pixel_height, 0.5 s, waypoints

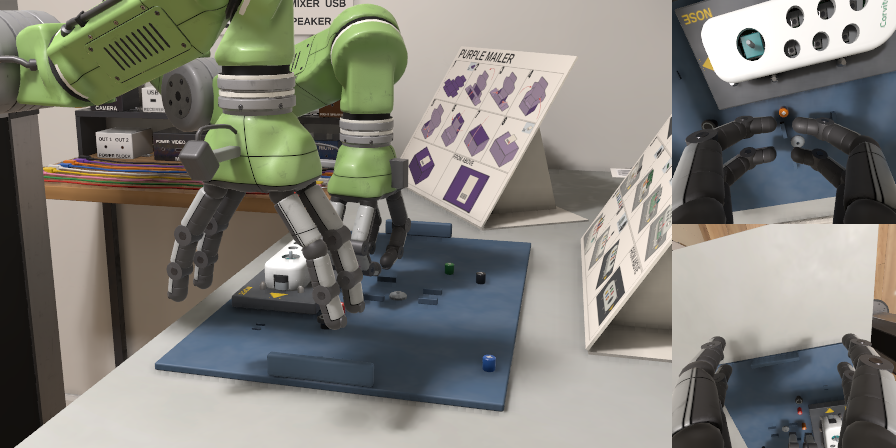R -61 222 632, 1 100 0, -90 1 44, 126, tips 19 -74 147, 18 73 147, -18 73 147, -18 -73 147. L 33 289 894, 0 100 0, 50 0 87, 15, tips 18 15 131, 18 -15 131, -18 -15 131, -18 16 131. Base. Camera 331, 0 25 97, 100 1 0

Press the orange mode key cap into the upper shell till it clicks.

Rt500500499i500501500m500500500r500499500 L364281028500500500499t500500501i500500501m500501500r500500500 B500500500
